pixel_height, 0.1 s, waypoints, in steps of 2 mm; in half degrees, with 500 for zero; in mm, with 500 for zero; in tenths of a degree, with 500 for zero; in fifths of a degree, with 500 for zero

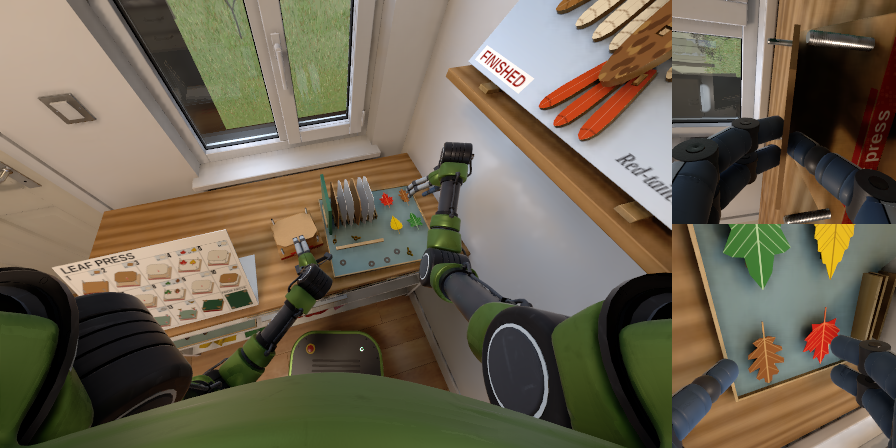R 322 689 562, -42 90 12, -89 -39 -24, 65, tips 0 -42 146, 12 41 147, -12 41 147. L -134 730 369, -37 24 90, 9 97 -22, 0, tips 0 9 145, 12 -7 146, -12 -7 146. Base. Head 1 59. Camera 1598, 0 85 52, 100 0 0

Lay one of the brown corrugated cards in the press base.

R417192454500500500501t500499500i500500500m500500500 L299241433505500502500t500499500i500501500m500501500 B500500500 E503499
